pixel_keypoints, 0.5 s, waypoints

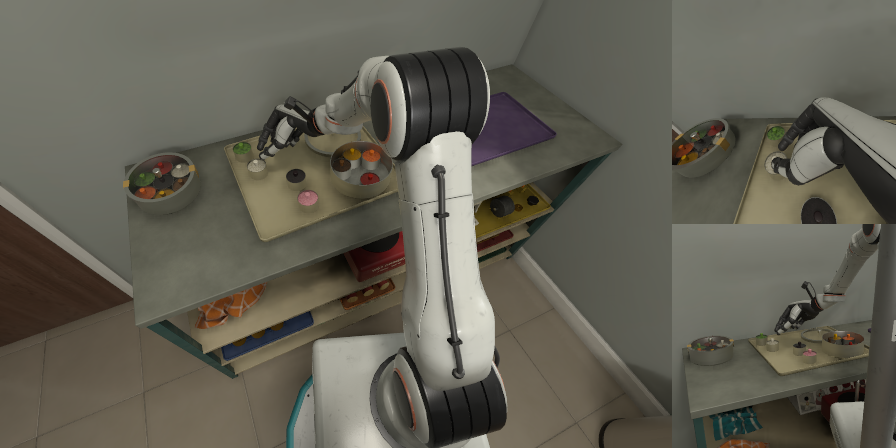R -205 -211 895, -67 58 46, -29 -78 56, 5, tips 22 47 176, 22 85 178, 9 62 105, -14 57 94, -30 55 85. Camera 716, 0 -57 -82

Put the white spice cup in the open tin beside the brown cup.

R444360537421406538419400532t500500500i500500500m500500500r500500500l500500499
